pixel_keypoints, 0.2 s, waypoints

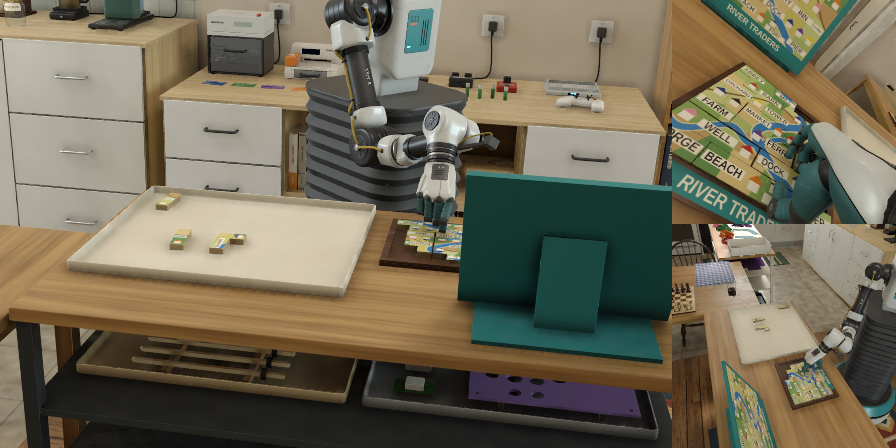R 222 13 1944, -1 94 35, -17 35 -92, 19, tips 17 23 106, 17 70 108, 6 43 74, -10 40 66, -21 39 59. Base. Camera 708, 3 -94 -35

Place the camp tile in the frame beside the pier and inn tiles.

R607414495606492496603503493t499499500i499502500m500500500r500500499l500500499 B500500500
